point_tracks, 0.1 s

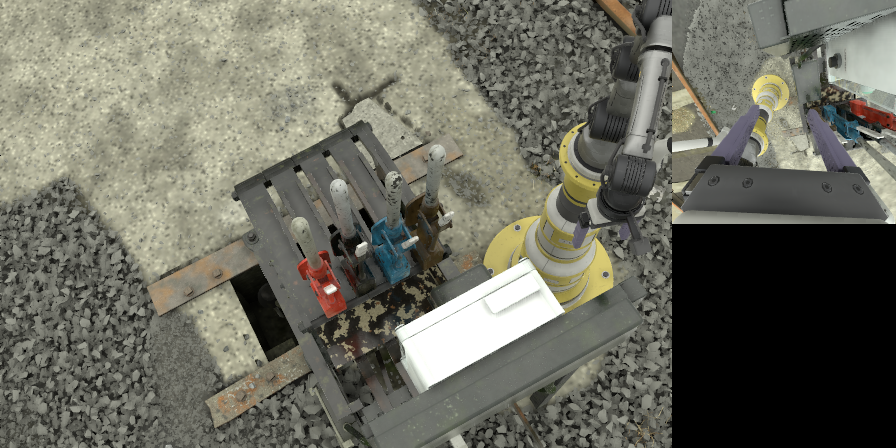R 470 24 1279, 14 40 91, -98 19 7, 72. Camera 2374, -12 -39 -91
0: (613.9, 208.3, 1.170)
1: (625.6, 231.6, 1.275)
2: (573.8, 241.3, 1.282)

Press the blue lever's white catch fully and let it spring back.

0: (609.9, 206.9, 1.178)
1: (607.8, 233.9, 1.286)
2: (579.1, 239.1, 1.287)
